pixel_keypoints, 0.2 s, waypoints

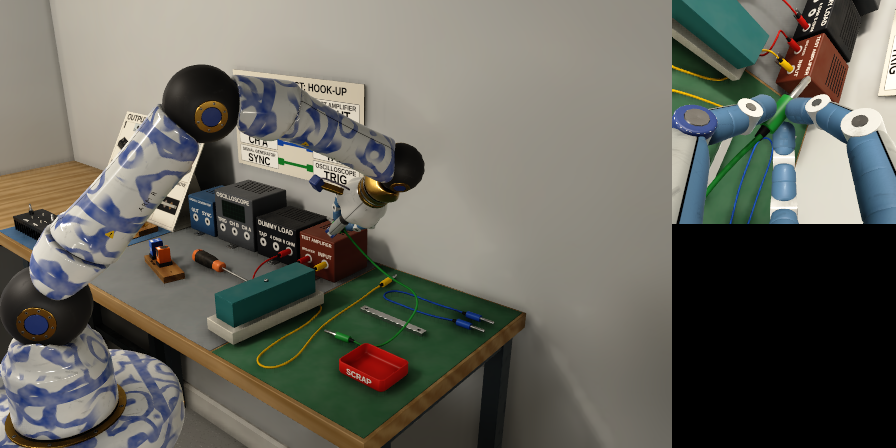R 8 -3 1186, -36 33 87, 62 -62 49, 11, tips 0 -15 146, 9 5 145, -13 7 146. Base. Camera 631, -1 -94 -35

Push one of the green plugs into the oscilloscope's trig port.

R516420485493461494500451488t500503499i500500500m502496498 B500500500
